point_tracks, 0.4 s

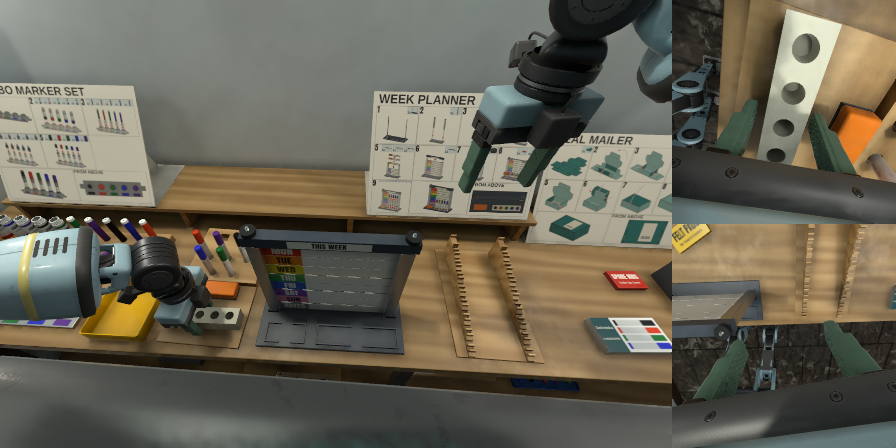R 226 -63 388, 1 67 74, 99 -11 9, 80. L -299 206 615, 1 67 74, 4 -74 67, 54. Base. Head 4 48. Camera 627, 0 -67 -74
0: (543.6, 90.6, 0.299)
1: (462.6, 181.8, 0.383)
2: (529.2, 175.2, 0.392)
10: (177.3, 289.1, 0.526)
11: (206.3, 300.2, 0.640)
12: (194.2, 332.4, 0.590)
base: (0.000, 0.000, 0.000)
head: (0.068, 0.837)

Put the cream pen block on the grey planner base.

0: (543.5, 90.8, 0.299)
1: (462.6, 181.8, 0.383)
2: (529.1, 175.3, 0.392)
10: (177.7, 288.9, 0.526)
11: (204.0, 305.9, 0.630)
12: (196.6, 325.7, 0.599)
